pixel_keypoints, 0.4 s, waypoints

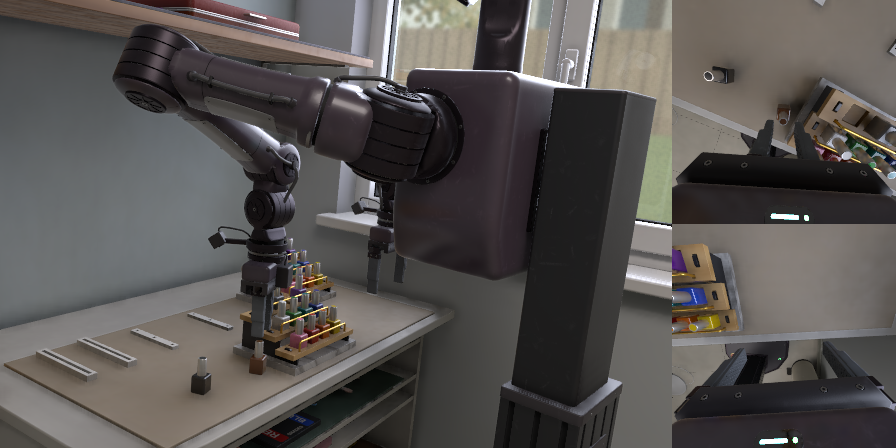R 105 121 1321, -9 98 18, 53 -11 84, 110. L -129 177 1093, -9 98 17, 21 -15 97, 29. Base. Camera 470, 9 -98 -18

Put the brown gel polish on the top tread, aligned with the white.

R554507501534600501562582501 L430551499429645500420658500 B500500500
